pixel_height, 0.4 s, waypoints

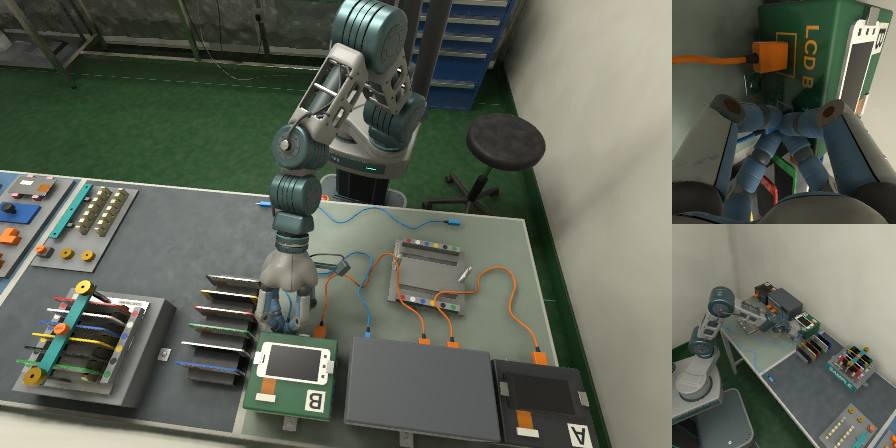R -96 633 170, -10 71 -70, -75 -52 -41, 6, tips 0 -16 155, 6 0 152, 0 10 153, -17 0 156. Base. Camera 689, 0 84 54, 100 0 0

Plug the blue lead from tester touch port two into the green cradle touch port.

R284328056500500500504t500497500i504500500m500504500r497500500 B500500500
